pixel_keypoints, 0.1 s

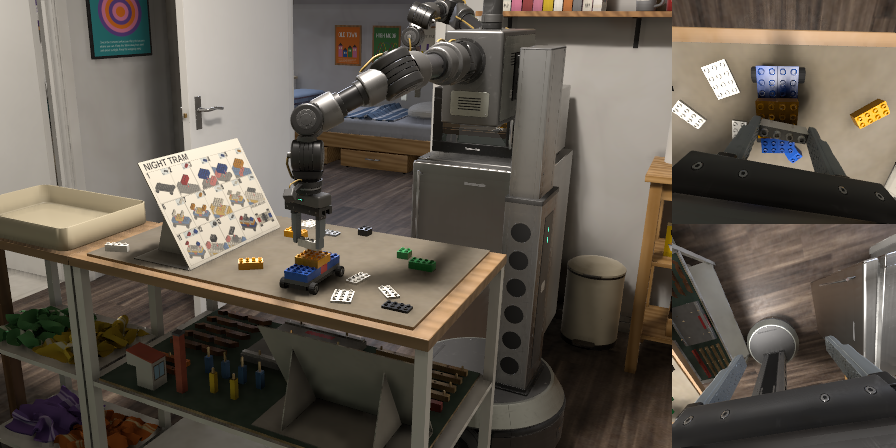R 274 -470 2515, 0 96 29, 50 -25 83, 110. L -66 39 1653, 0 95 30, -76 -20 62, 63. Base. Camera 637, 0 -96 -29

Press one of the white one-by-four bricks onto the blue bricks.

R575257500 L467457482455525478480533486 B500500500
